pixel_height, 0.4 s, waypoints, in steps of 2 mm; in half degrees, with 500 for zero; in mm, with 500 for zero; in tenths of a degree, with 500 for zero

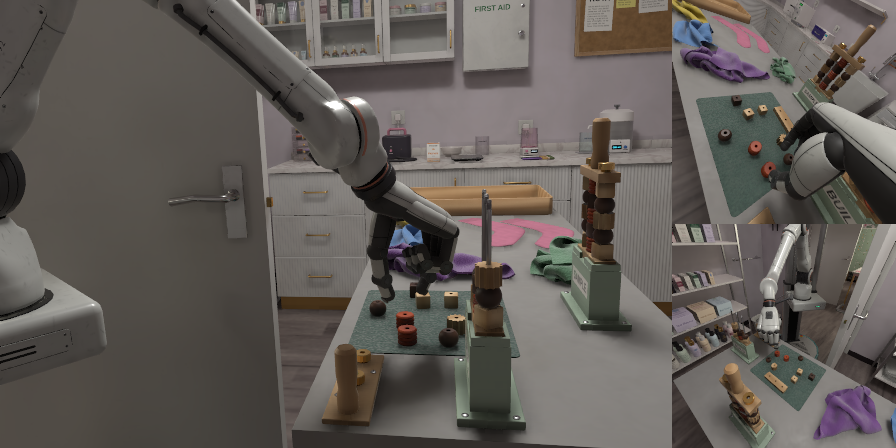R 98 288 872, -7 99 11, 90 1 44, 24, tips 22 35 176, 22 99 178, 9 62 105, -14 57 94, -30 55 85. Base. Camera 1187, -1 20 98, 100 5 0

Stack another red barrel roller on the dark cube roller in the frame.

R407328414500500500501t500500500i500499500m500500500r500500500l500500500 B500500500
